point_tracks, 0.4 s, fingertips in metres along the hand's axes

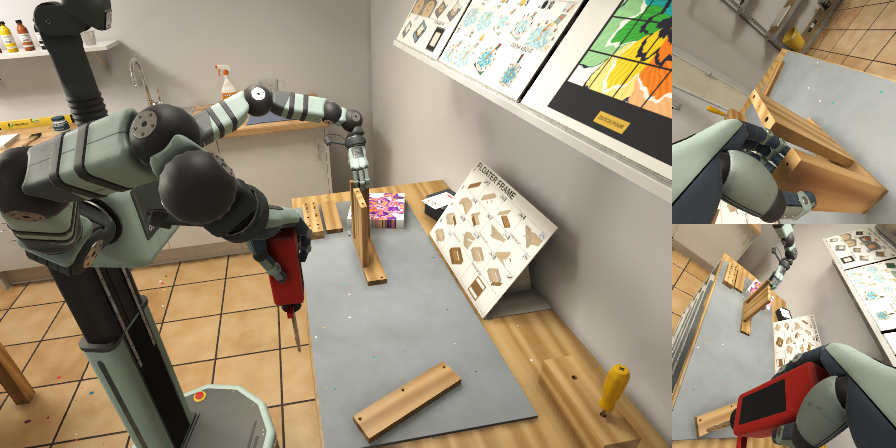R -80 53 573, 12 82 56, 43 -55 71, 31, tips -8 17 100, 19 56 104, 5 65 105, -14 61 101. L 67 -124 1318, 10 85 52, -13 -51 85, 38, tips 12 -13 105, 18 -64 105, 3 -64 105, -11 -64 103. Base. Camera 816, -7 -85 -53
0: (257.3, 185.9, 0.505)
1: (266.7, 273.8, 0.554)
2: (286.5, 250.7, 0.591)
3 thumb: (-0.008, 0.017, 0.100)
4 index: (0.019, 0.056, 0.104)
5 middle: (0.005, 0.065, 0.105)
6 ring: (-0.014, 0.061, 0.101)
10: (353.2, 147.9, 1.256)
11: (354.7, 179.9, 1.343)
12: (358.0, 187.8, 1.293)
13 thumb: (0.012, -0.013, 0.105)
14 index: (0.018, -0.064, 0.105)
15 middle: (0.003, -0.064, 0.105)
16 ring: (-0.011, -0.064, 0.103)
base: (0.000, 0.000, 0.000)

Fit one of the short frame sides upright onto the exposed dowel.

0: (257.8, 186.1, 0.504)
1: (270.2, 270.5, 0.559)
2: (284.2, 254.1, 0.585)
3 thumb: (0.015, 0.065, 0.078)
4 index: (0.017, 0.032, 0.093)
5 middle: (0.004, 0.043, 0.097)
6 ring: (-0.012, 0.053, 0.100)
10: (352.6, 127.9, 1.221)
11: (354.2, 162.1, 1.308)
12: (357.3, 169.3, 1.260)
13 thumb: (0.012, -0.014, 0.105)
15 middle: (0.003, -0.063, 0.105)
16 ring: (-0.011, -0.064, 0.102)
